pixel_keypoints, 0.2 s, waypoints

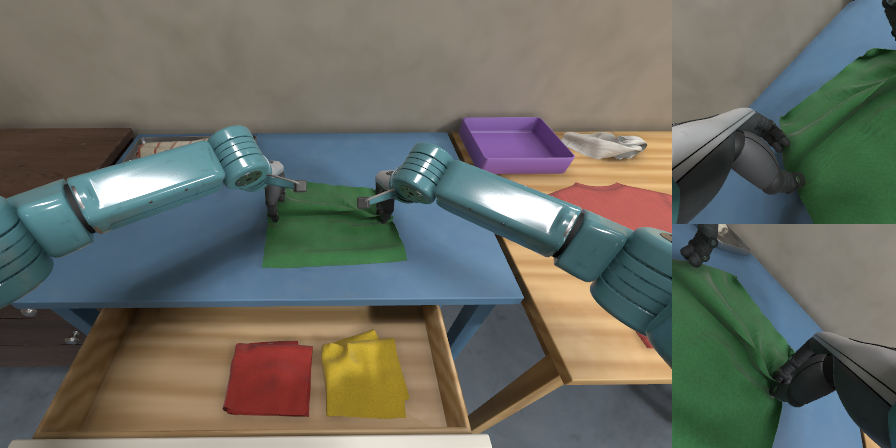R 100 -22 668, -1 66 75, -9 -75 65, 0, tips 15 34 125, 20 49 125, 5 49 126. L -123 -38 657, 0 67 74, 0 74 -67, 44, tips 15 -17 124, 21 -76 126, 4 -76 126. Base. Head 0 47. Camera 1271, 0 -68 -73

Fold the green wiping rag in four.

R553417501t502517494i499489495m500493497 L433405509439492508442460508t499500500i500499500m500500500 B500501500
